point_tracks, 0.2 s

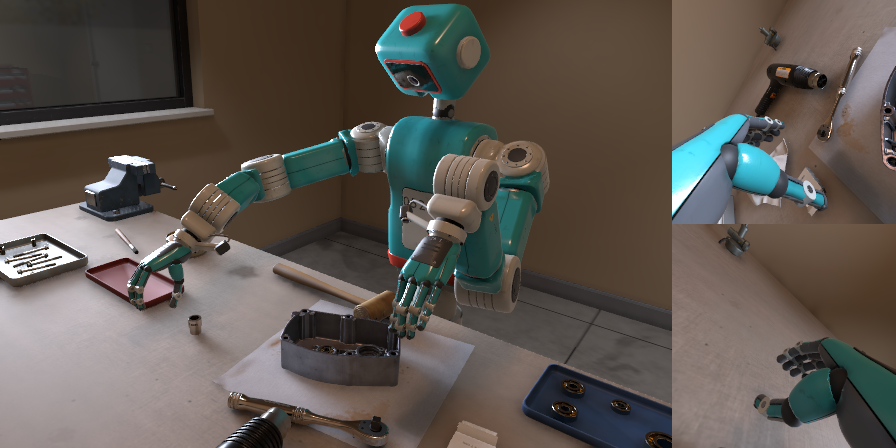R -259 114 734, -10 99 5, -80 -5 -60, 35, tips 10 8 82, 14 53 83, 3 53 83, -8 54 80, -18 55 72. L 90 103 581, -2 94 34, 63 -25 74, 63, tips 10 8 81, 14 -69 82, 3 -70 83, -8 -70 80, -19 -69 68. Camera 432, 2 -94 -34
0: (163.3, 219.7, 0.728)
1: (175.0, 301.3, 0.751)
2: (136.6, 302.9, 0.718)
3: (0.010, 0.008, 0.082)
4: (0.014, 0.053, 0.083)
5: (0.003, 0.053, 0.083)
6: (-0.008, 0.054, 0.080)
7: (-0.018, 0.055, 0.072)
10: (422.1, 213.5, 0.540)
11: (431.6, 299.5, 0.611)
12: (394.2, 327.5, 0.550)
13: (0.010, 0.008, 0.081)
14: (0.014, -0.069, 0.082)
15: (0.003, -0.070, 0.083)
16: (-0.008, -0.070, 0.080)
17: (-0.019, -0.069, 0.068)

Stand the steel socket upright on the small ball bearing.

0: (172.2, 218.1, 0.727)
1: (190.2, 294.7, 0.767)
2: (153.7, 300.9, 0.733)
4: (0.014, 0.053, 0.082)
5: (0.003, 0.053, 0.082)
6: (-0.008, 0.053, 0.080)
7: (-0.019, 0.055, 0.072)
10: (422.2, 213.7, 0.540)
11: (431.6, 299.7, 0.611)
12: (394.2, 327.7, 0.550)
